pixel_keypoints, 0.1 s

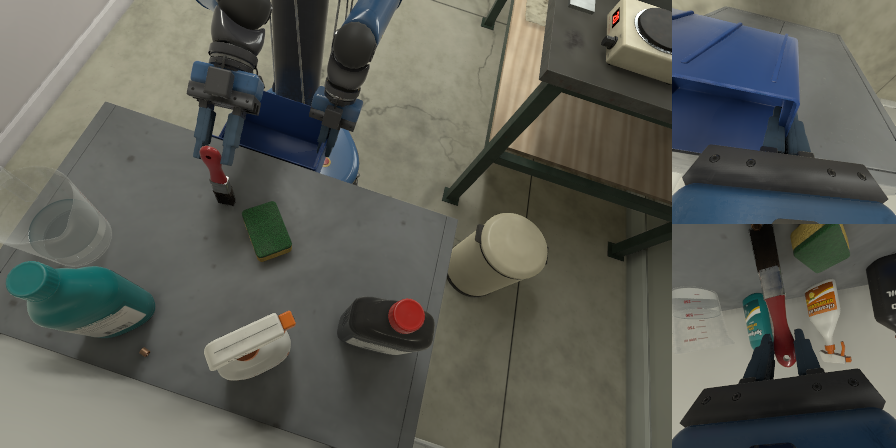R -182 -105 564, -22 97 9, 97 22 1, 30. L -24 -166 823, -25 67 69, 94 33 3, 7. Camera 1564, 12 -37 -92

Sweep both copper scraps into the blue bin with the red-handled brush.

R403247526380361526393366525 L503311499492387499483382499
